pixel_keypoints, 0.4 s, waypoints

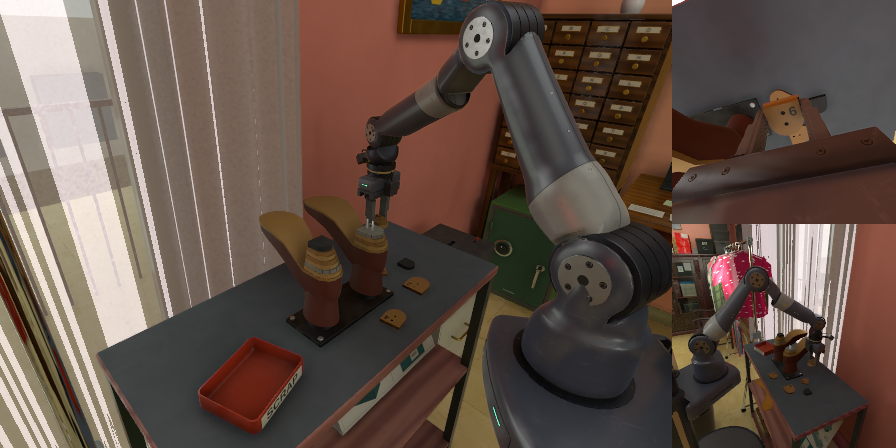R 103 -13 985, -3 89 45, 69 -31 66, 43. Camera 570, 3 -89 -45

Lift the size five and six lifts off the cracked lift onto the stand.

R535451556526518558538509549
